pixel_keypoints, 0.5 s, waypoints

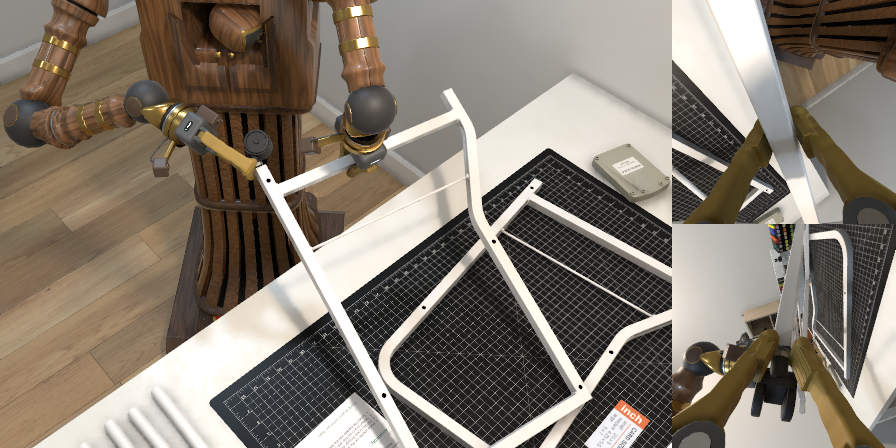R -142 -91 1219, 83 53 -19, 11 16 98, 12. L 27 -103 1271, -11 29 95, -49 -85 20, 11. Camera 1878, 1 -65 -76

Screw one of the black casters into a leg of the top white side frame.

R365361526405414500424413509 L524365499511400498517415500
